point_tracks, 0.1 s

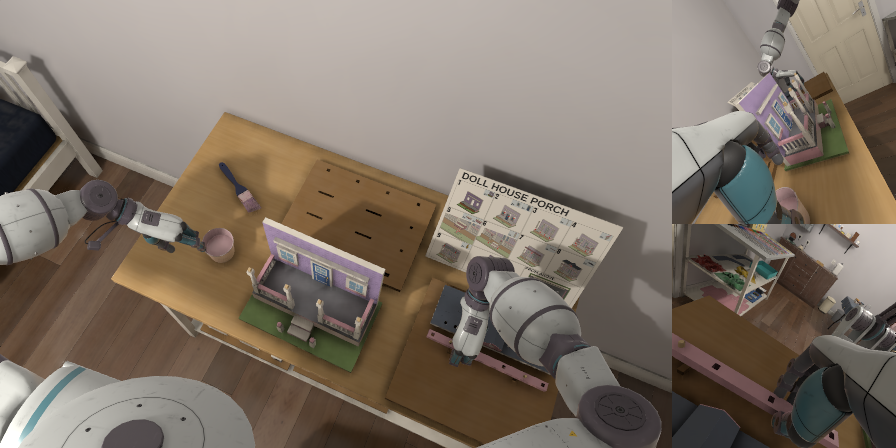R 324 317 1370, 0 45 89, -41 81 -41, 14, tips 21 40 152, 33 75 155, 9 75 154. L -391 62 1388, 26 45 85, -96 3 27, 46, tips 21 -12 153, 21 -103 154, 9 -54 93. Base. Camera 1441, 0 -45 -89
0: (472.6, 334.3, 1.262)
1: (463.8, 340.6, 1.377)
2: (459.6, 352.8, 1.362)
3: (0.021, 0.040, 0.152)
4: (0.033, 0.075, 0.155)
5: (0.009, 0.075, 0.154)
10: (159.4, 226.0, 1.286)
11: (173.1, 247.0, 1.397)
12: (195.5, 246.5, 1.379)
13: (0.021, -0.012, 0.153)
14: (0.021, -0.103, 0.154)
15: (0.009, -0.054, 0.093)
base: (0.000, 0.000, 0.000)

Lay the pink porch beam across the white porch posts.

0: (472.5, 334.1, 1.263)
1: (462.9, 343.0, 1.374)
2: (460.5, 350.1, 1.366)
3: (0.024, 0.062, 0.145)
4: (0.032, 0.065, 0.151)
5: (0.008, 0.065, 0.150)
10: (159.4, 225.9, 1.286)
11: (173.1, 246.9, 1.397)
12: (195.6, 246.4, 1.379)
14: (0.021, -0.104, 0.154)
15: (0.009, -0.054, 0.092)
